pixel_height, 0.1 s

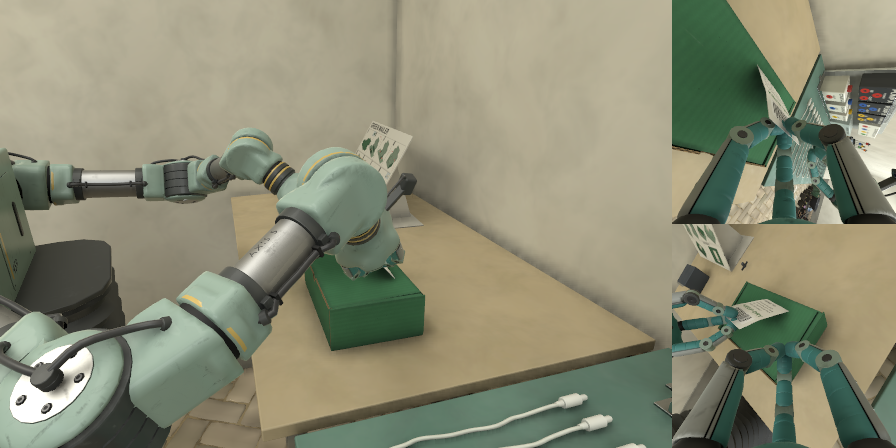R 51 274 592, 21 66 72, 25 68 -69, 0, tips 0 -6 146, 7 5 147, -7 5 147. L 14 283 715, 75 60 -27, 65 -74 16, 0, tips 0 9 146, 4 -3 145, -7 -3 147. Base. Camera 441, -1 34 94, 100 3 0

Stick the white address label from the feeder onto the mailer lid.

R377256161500500500501t500502499i495498498m504499498 L343244140500500500500t500492496i491505495m512506493 B500500500
